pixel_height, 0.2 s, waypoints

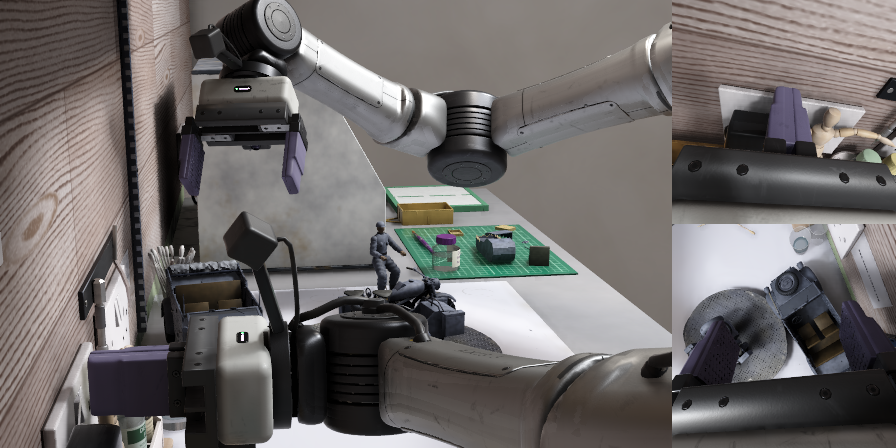R -98 178 949, -8 78 -62, -99 4 17, 94. L -149 242 576, -100 0 -10, -10 -2 100, 0. Camera 380, 0 23 97, 100 1 0

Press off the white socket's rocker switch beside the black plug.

R239175202 L095382138500500500501
